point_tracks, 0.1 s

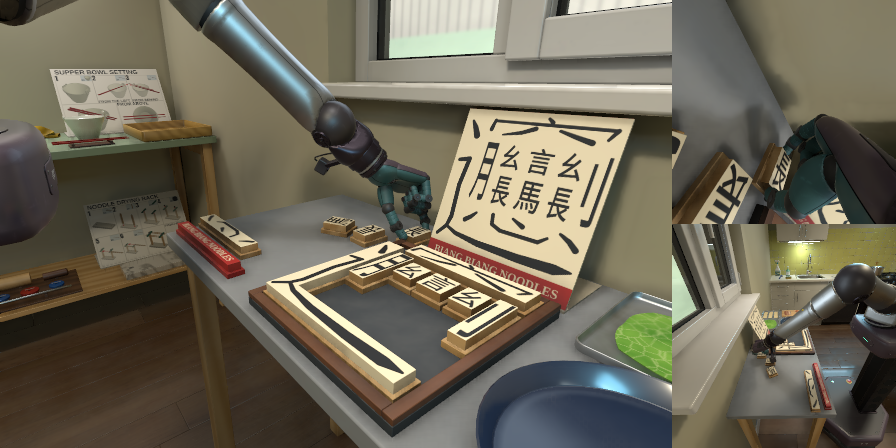R 141 11 730, 32 94 -7, 78 -22 58, 29, tips 15 16 124, 15 75 125, 6 44 63, -10 42 57, -22 42 52. Base. Camera 288, -1 -94 -35
0: (391.3, 166.8, 0.738)
1: (403.9, 232.0, 0.715)
2: (422.0, 225.8, 0.744)
3: (0.015, 0.016, 0.124)
4: (0.015, 0.075, 0.125)
5: (0.006, 0.044, 0.063)
6: (-0.010, 0.042, 0.057)
7: (-0.022, 0.042, 0.052)
base: (0.000, 0.000, 0.000)

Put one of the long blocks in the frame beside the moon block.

0: (391.1, 162.2, 0.734)
1: (406.8, 226.6, 0.716)
2: (419.2, 222.5, 0.735)
3: (0.016, 0.030, 0.122)
4: (0.016, 0.062, 0.123)
5: (0.007, 0.044, 0.063)
6: (-0.010, 0.044, 0.056)
7: (-0.021, 0.042, 0.051)
